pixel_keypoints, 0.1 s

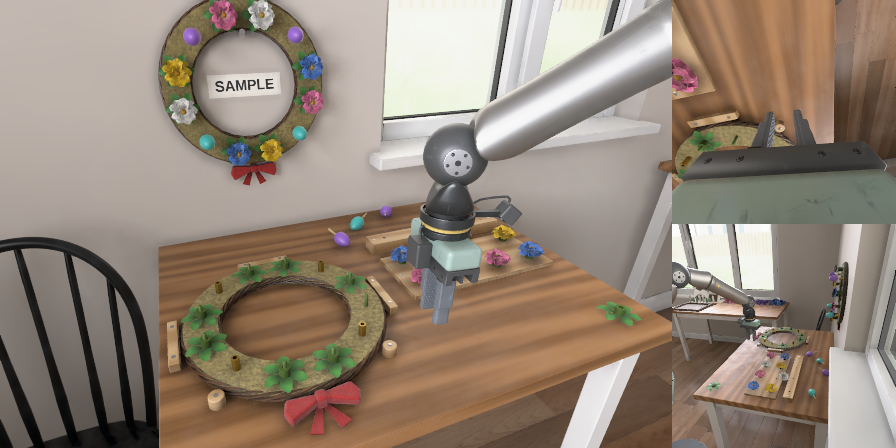R 141 120 592, -2 91 41, 26 40 -88, 27. Base. Camera 454, 0 -89 -45

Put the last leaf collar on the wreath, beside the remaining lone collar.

R643499527620600518642623523 B500500500
